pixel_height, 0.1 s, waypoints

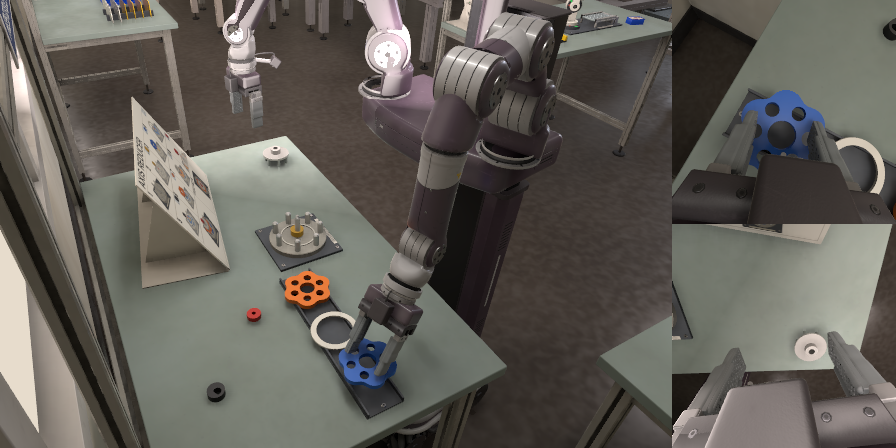R -222 600 1239, 0 100 0, -61 0 79, 94. L 72 732 562, -39 83 -41, -73 0 69, 58. Base. Camera 804, 1 61 79, 100 -2 0

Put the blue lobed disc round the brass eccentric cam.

R246114203500500500500 L360332097500501500503 B500500499
